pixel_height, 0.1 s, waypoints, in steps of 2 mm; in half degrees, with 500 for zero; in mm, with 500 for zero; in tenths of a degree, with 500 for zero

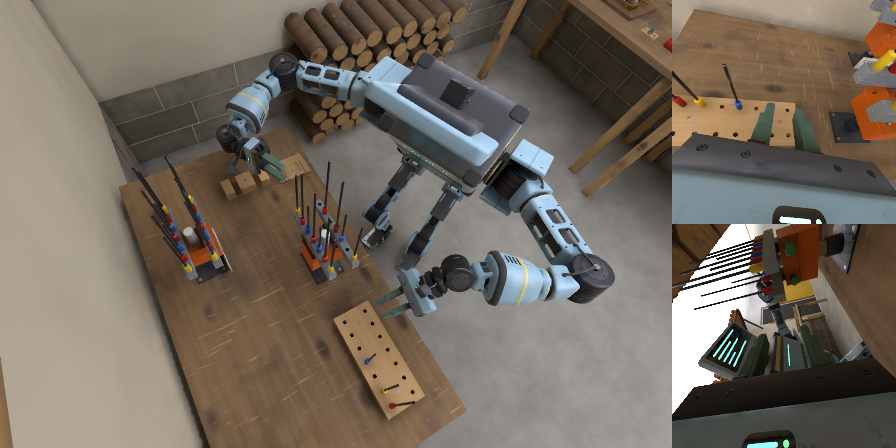R -105 938 670, 82 0 -57, 1 100 0, 44. L 191 945 256, -77 57 -28, -34 0 94, 27. Base. Camera 1876, 6 88 47, 100 -7 0

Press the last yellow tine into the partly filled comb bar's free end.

R280171469500500500500 L388329451501505501500 B500500500
